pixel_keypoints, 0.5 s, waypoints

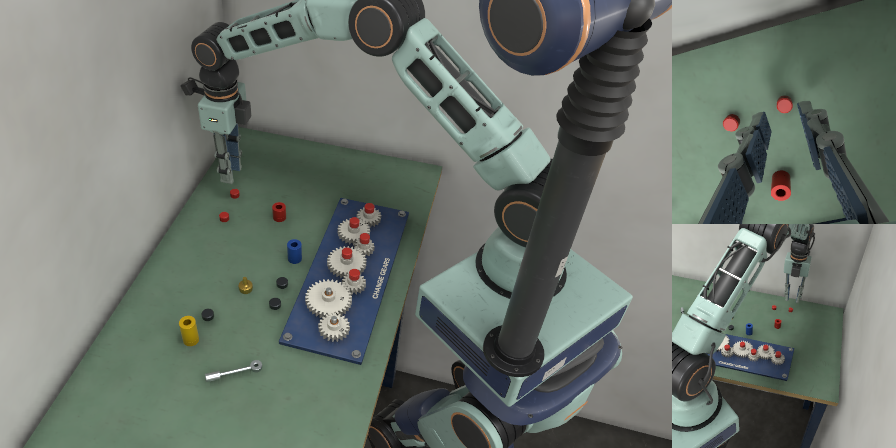R -218 -117 1420, -2 72 70, 28 -67 69, 32. Camera 992, 2 -71 -70

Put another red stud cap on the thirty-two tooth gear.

R391378528392456527401433526
